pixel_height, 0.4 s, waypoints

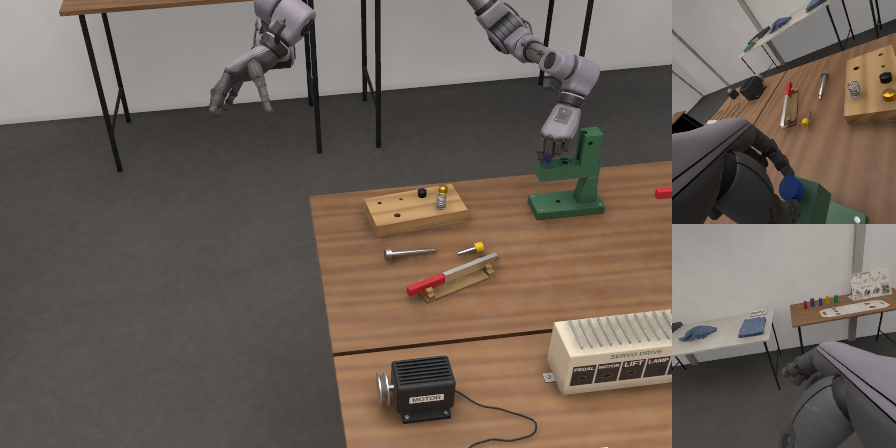R -228 833 1449, -6 71 -70, -98 9 17, 96, tips 15 -12 123, 26 105 124, 5 106 125, -16 106 122, -40 102 103. L 503 1154 1713, 1 100 -1, 58 0 81, 9, tips 14 -30 124, 22 -66 126, 5 -44 67, -12 -41 59, -27 -38 54. Base. Camera 1330, -2 62 78, 100 4 0

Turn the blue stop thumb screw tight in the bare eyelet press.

R240108497t500500500i500500500r500500500 L548155176500404501504t500503500i500496500m500500501r500500501l500500500 B500500500
